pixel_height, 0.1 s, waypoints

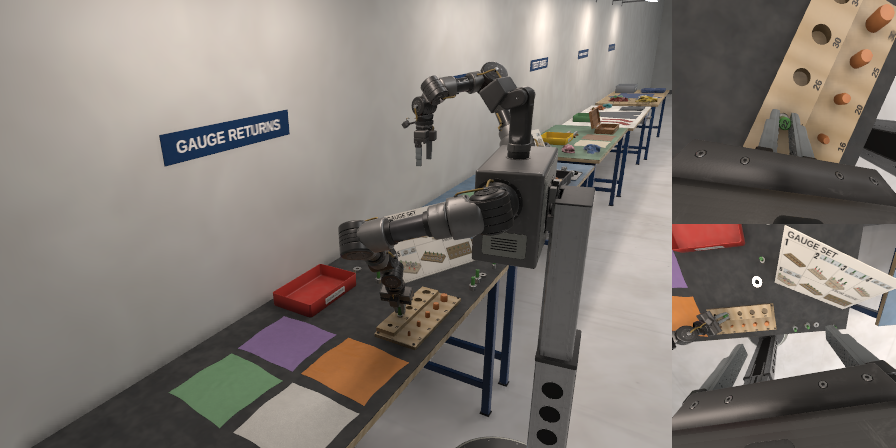R 322 442 1892, 0 100 0, 47 0 88, 110. L 186 926 1582, 16 90 39, 92 0 -39, 14. Base. Camera 985, -2 34 94, 100 5 0

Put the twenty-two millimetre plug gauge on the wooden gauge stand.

R423159541500500500500 L399309057499500500495 B500500500
